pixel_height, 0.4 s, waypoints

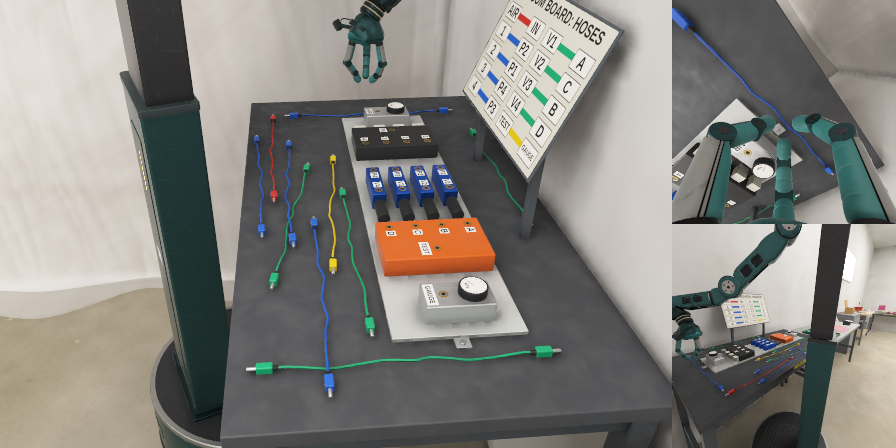R 76 547 1573, 0 100 0, 91 0 41, 25, tips 0 -21 152, 18 10 152, -18 10 152. Base. Camera 647, 0 54 84, 100 0 0

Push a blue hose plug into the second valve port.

R375077094496456478501i500500500m500500500 B500500500
